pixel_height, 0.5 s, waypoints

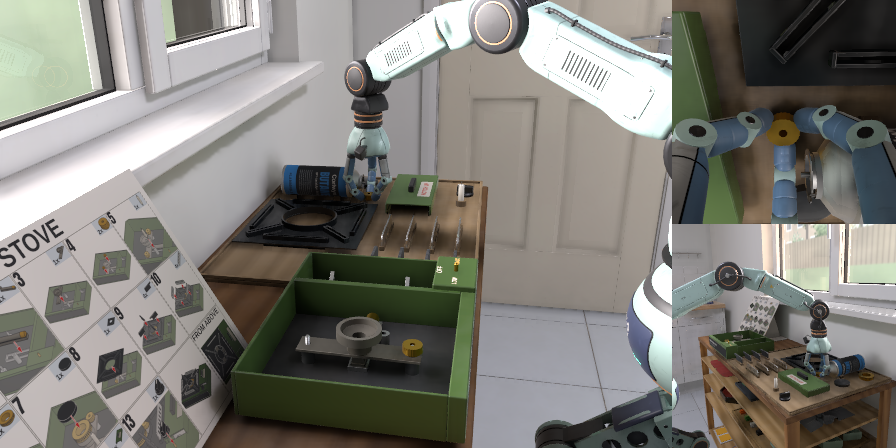R 58 468 1362, -1 100 0, -73 -1 69, 19, tips 0 -18 146, 15 9 146, -15 9 146. Base. Camera 497, -1 37 93, 100 3 0

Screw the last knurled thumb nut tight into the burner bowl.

R363175091500500499485t500509496i489492494m509493495 B500500500
